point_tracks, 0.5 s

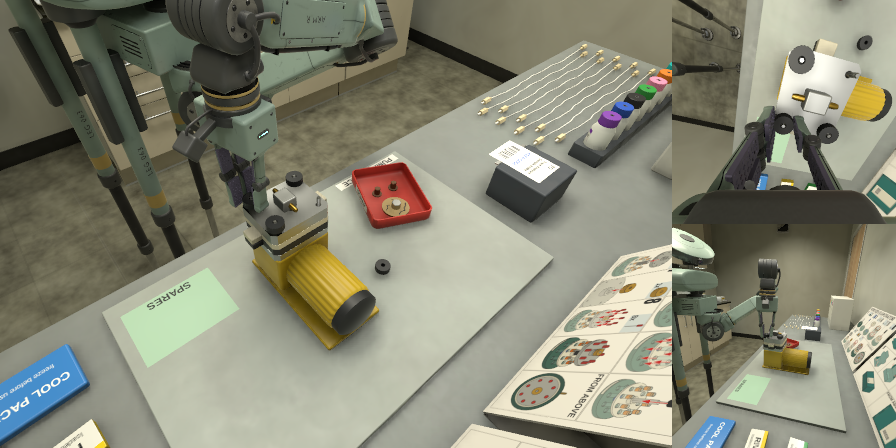R -121 -42 570, -2 67 74, 81 45 -38, 23. Base. Camera 574, 2 -67 -74
0: (236.4, 120.7, 0.481)
1: (239.2, 187.0, 0.578)
2: (261.2, 199.7, 0.562)
base: (0.000, 0.000, 0.000)

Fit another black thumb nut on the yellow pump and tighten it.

0: (236.4, 120.7, 0.481)
1: (235.4, 184.9, 0.581)
2: (265.3, 201.9, 0.559)
